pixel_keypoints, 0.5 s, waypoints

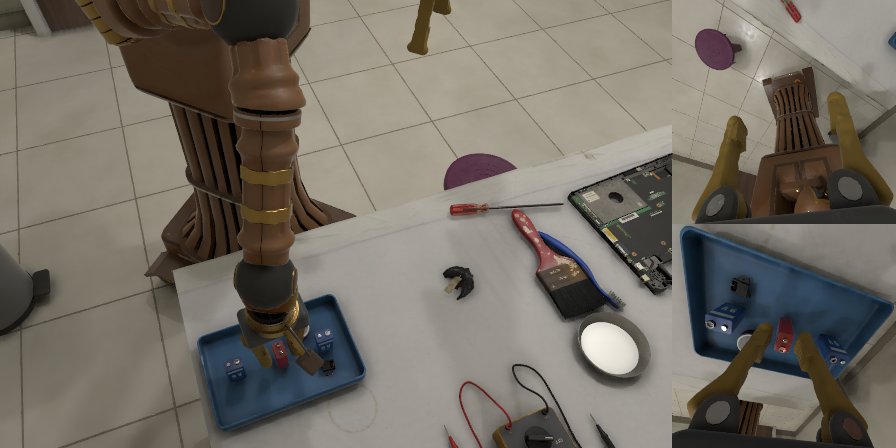R -85 188 783, -1 59 81, -92 32 -25, 29. L 145 -306 807, -1 59 81, -42 73 -54, 100. Camera 792, 1 -59 -81

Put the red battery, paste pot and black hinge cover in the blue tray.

R421558405464608427394646408 L606112500580235500605173500
